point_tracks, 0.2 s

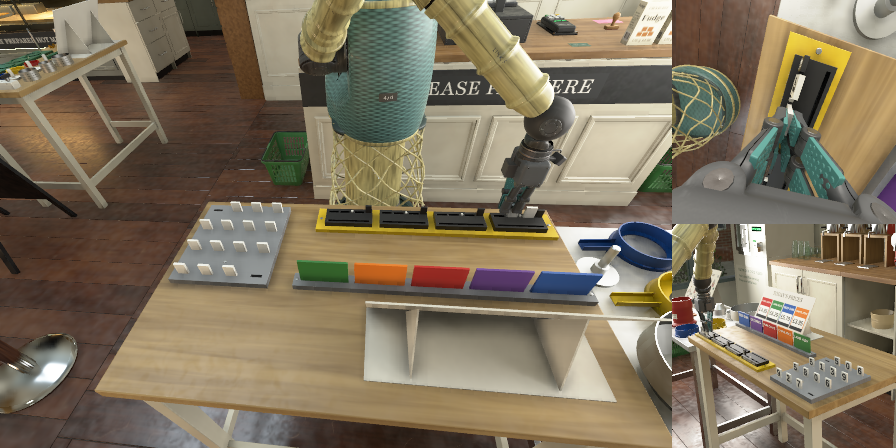R 442 -48 803, 5 72 70, -11 70 -71, 5. Base. Camera 1408, -6 -72 -69
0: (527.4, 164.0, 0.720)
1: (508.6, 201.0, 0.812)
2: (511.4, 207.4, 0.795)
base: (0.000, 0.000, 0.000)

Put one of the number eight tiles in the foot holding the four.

0: (526.6, 165.9, 0.723)
1: (508.2, 203.2, 0.814)
2: (510.4, 208.4, 0.800)
